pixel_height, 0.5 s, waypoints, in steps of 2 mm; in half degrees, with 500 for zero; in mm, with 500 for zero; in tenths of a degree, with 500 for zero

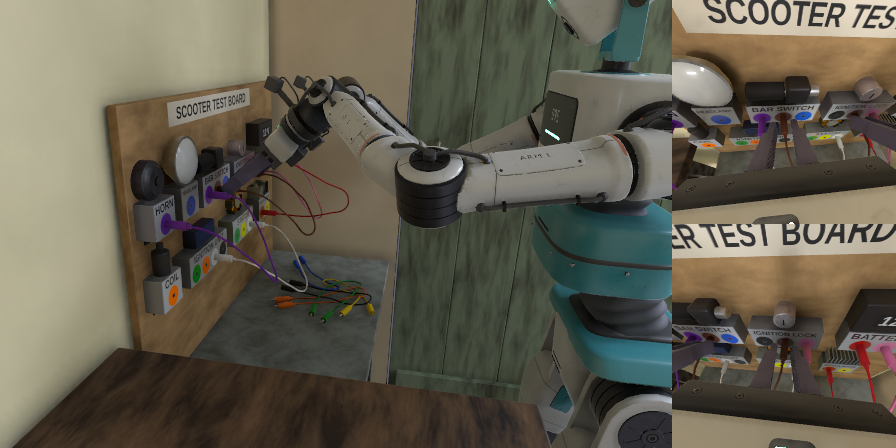R -167 253 1087, -76 65 2, 17 17 97, 26. L -189 247 931, -71 66 24, 17 -17 97, 26. Base. Camera 1320, 1 33 95, 100 -3 0

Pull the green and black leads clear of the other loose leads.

R327168539501506502503 L316185543504500498500 B500500500
